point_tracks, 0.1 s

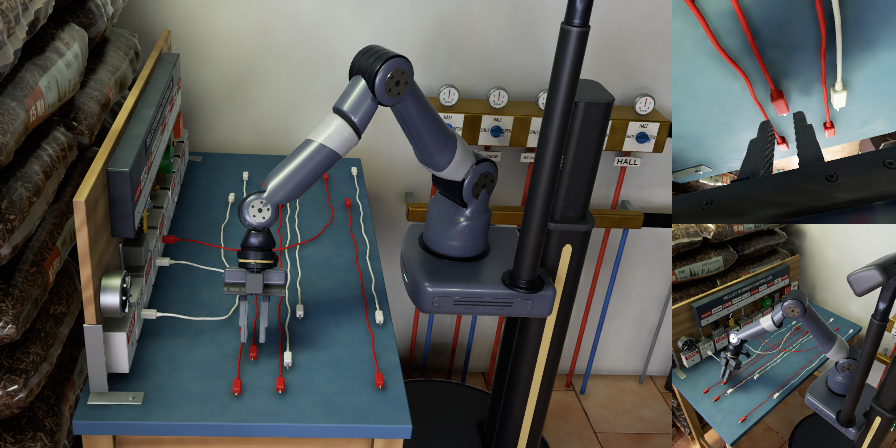R -148 200 1428, -3 100 -3, 100 4 7, 22. Base. Camera 900, 6 -88 -47
0: (254.9, 267.6, 1.432)
1: (240.6, 334.3, 1.427)
2: (264.0, 334.9, 1.429)
base: (0.000, 0.000, 0.000)

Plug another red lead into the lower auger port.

0: (254.5, 277.3, 1.442)
1: (240.2, 343.5, 1.437)
2: (263.5, 344.1, 1.440)
